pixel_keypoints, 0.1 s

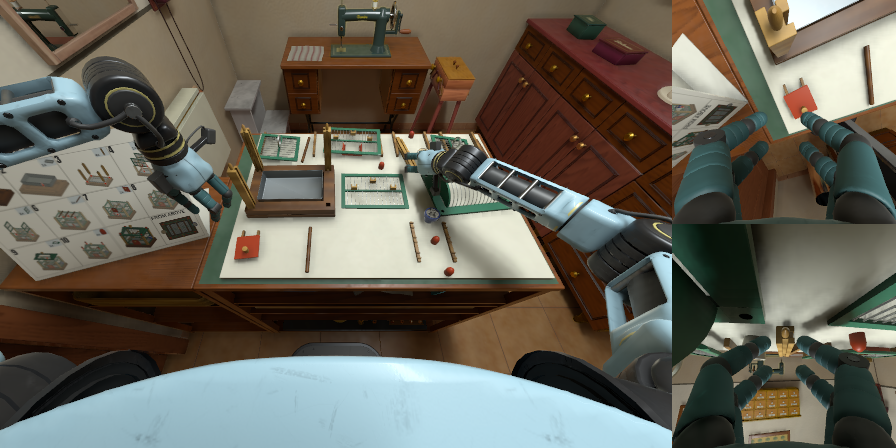R 251 -202 708, -16 -32 93, -98 17 -11, 26, tips 19 -21 131, 19 21 131, -19 21 131, -19 -21 131. L -259 -38 460, 0 54 84, 93 31 -20, 34, tips 19 25 131, 19 -25 131, -19 -25 131, -19 25 131. Base. Head 0 57. Camera 538, 0 -54 -84

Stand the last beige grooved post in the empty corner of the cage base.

R597406524581402519570404521t500500500i500500500m500500500r500500499 L339404502386478500362466502i500499500m500500500r500500500 B500500500 E500500
